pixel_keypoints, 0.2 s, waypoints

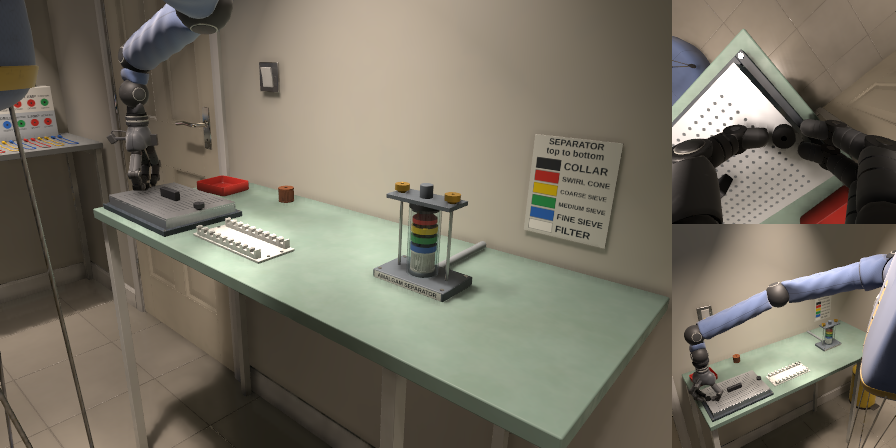R -552 -106 1485, 0 95 32, -3 -32 95, 35, tips 0 -29 159, 15 28 160, -15 28 160. Base. Camera 1267, 0 -95 -32

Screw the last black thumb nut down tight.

R304373497305439494313431500t500499500i500500500m500501500
